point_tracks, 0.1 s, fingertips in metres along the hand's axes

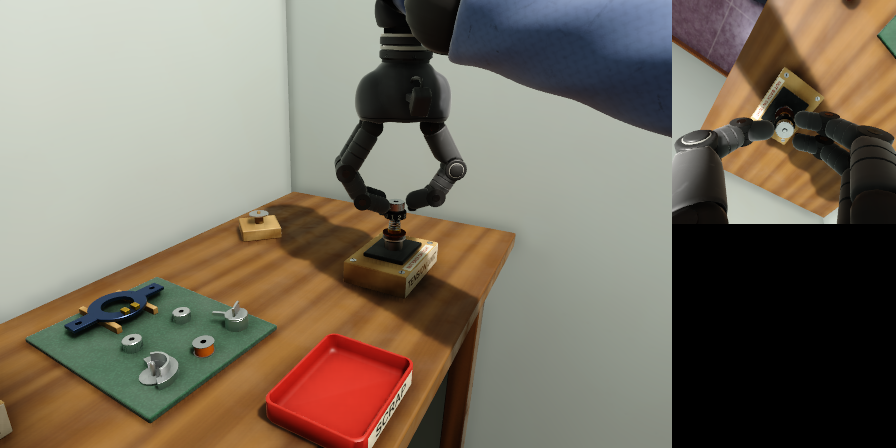R 77 -21 592, -1 93 37, -100 1 -4, 22, tips 0 -23 159, 15 22 160, -15 22 160. Base. Camera 289, 1 -93 -37
0: (401.4, 110.8, 0.547)
1: (412.0, 206.4, 0.593)
2: (379.1, 206.6, 0.591)
3 thumb: (0.000, -0.023, 0.159)
4 index: (0.015, 0.022, 0.160)
5 middle: (-0.015, 0.022, 0.160)
base: (0.000, 0.000, 0.000)

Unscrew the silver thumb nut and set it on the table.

0: (401.3, 110.3, 0.547)
1: (411.5, 208.9, 0.583)
2: (380.1, 203.5, 0.601)
5 middle: (-0.015, 0.023, 0.160)
